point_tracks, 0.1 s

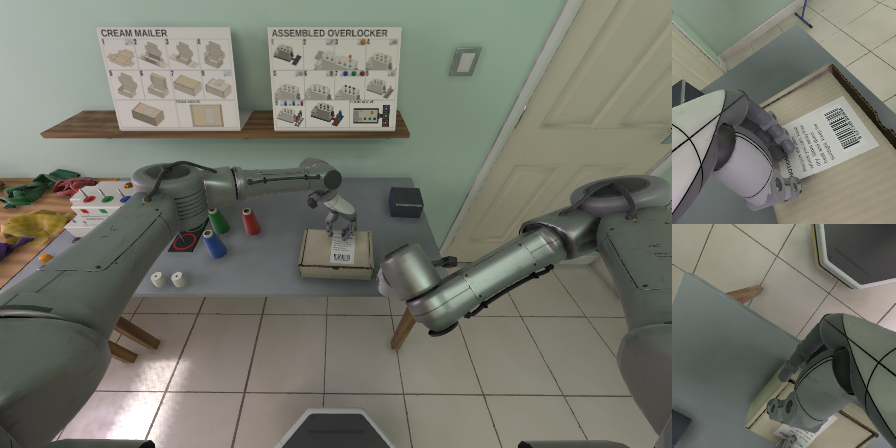R 148 103 628, 7 -37 93, -3 93 37, 12, tips 15 31 134, 16 71 136, 7 47 80, -11 44 71. L 7 35 794, -20 74 64, -98 -15 -13, 28, tips 15 -28 134, 25 -73 136, 7 -71 135, -11 -73 131. Base. Head 0 46. Camera 1449, 0 -69 -72
0: (399.2, 290.5, 0.517)
1: (391.6, 256.5, 0.622)
2: (390.2, 266.8, 0.634)
3: (0.015, 0.031, 0.134)
4: (0.016, 0.071, 0.136)
5: (0.007, 0.047, 0.080)
6: (-0.011, 0.044, 0.071)
10: (345.0, 205.1, 0.717)
11: (330.0, 232.5, 0.791)
12: (343.9, 234.5, 0.797)
13: (0.015, -0.028, 0.134)
14: (0.025, -0.073, 0.136)
15: (0.007, -0.071, 0.135)
16: (-0.011, -0.073, 0.131)
base: (0.000, 0.000, 0.000)
head: (0.002, 0.801)

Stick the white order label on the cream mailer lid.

0: (399.3, 290.3, 0.517)
1: (391.7, 256.4, 0.623)
2: (390.3, 266.7, 0.634)
4: (0.016, 0.070, 0.136)
6: (-0.011, 0.043, 0.071)
10: (345.0, 206.9, 0.721)
11: (328.9, 233.9, 0.793)
12: (344.5, 236.2, 0.801)
15: (0.007, -0.085, 0.139)
16: (-0.011, -0.074, 0.131)
